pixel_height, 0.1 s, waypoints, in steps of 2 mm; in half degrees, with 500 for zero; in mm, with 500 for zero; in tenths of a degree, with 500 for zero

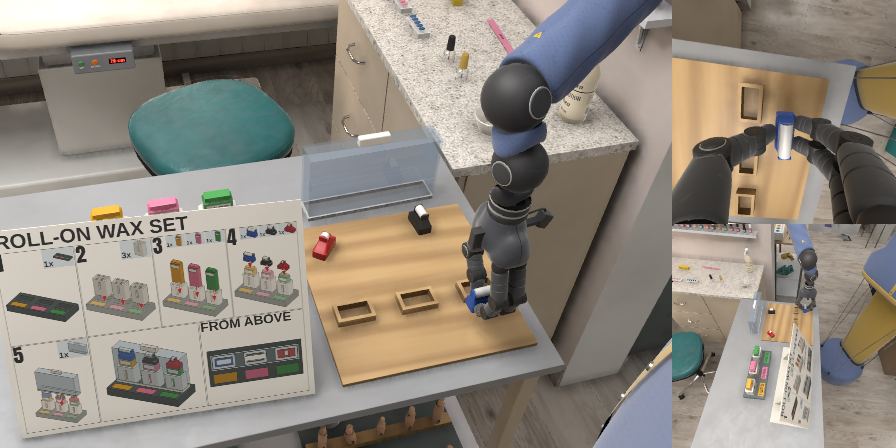R 283 898 770, 0 100 -3, 34 -3 -94, 18, tips 0 -20 175, 15 21 177, -15 21 178. Base. Camera 1831, 4 70 71, 100 -5 0

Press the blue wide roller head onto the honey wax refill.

R448272477500500499486t500538478i500467485m500467484 B500500500
